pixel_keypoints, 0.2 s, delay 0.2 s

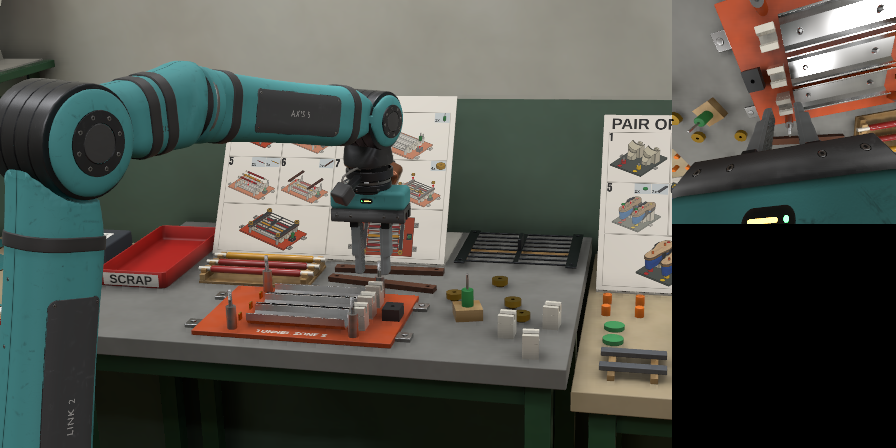R 56 62 1643, 4 96 28, -96 -4 27, 28. Camera 598, -4 -96 -28

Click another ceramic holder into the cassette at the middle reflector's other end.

R556433456576555456540552458
